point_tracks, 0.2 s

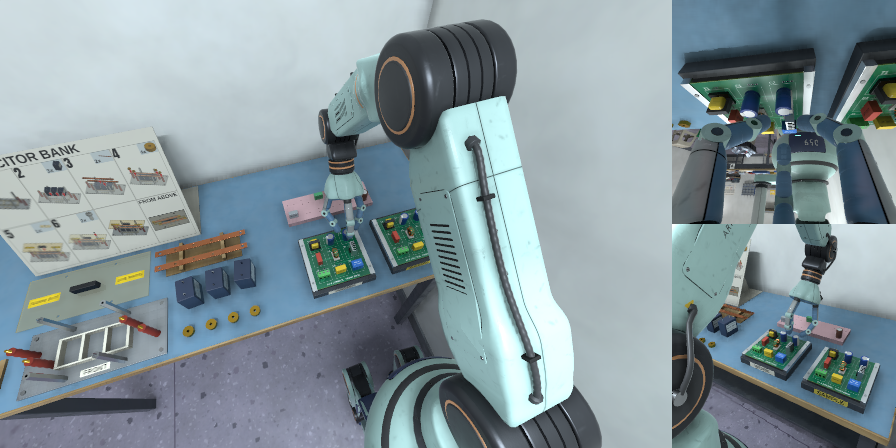R 29 11 705, 10 90 43, 93 7 -36, 35, tips 0 -26 147, 22 13 147, -22 13 147. Base. Camera 1490, 0 -54 -84
0: (342.2, 182.4, 0.654)
1: (336.1, 226.6, 0.715)
2: (356.5, 228.3, 0.695)
3: (0.000, -0.026, 0.147)
4: (0.022, 0.013, 0.147)
5: (-0.022, 0.013, 0.147)
base: (0.000, 0.000, 0.000)

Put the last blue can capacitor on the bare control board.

0: (342.2, 180.7, 0.649)
1: (336.1, 225.4, 0.710)
2: (356.7, 227.0, 0.690)
3: (0.000, -0.025, 0.147)
5: (-0.022, 0.012, 0.146)
